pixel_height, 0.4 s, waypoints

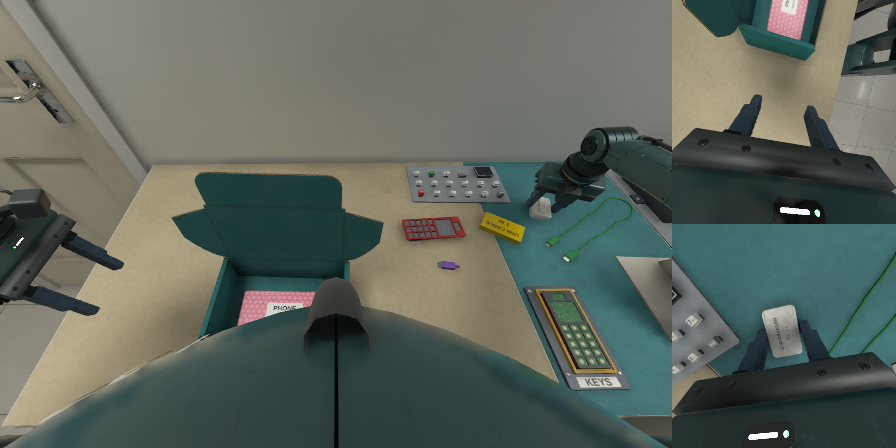R 509 517 463, 9 98 18, 93 -2 -36, 45. L -341 374 181, 41 91 -1, -2 0 -100, 60. Base. Head 0 52. Camera 537, 0 79 61, 100 0 0

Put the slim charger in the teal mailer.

R542204021500500500494 L098284163 B500500500 E500500
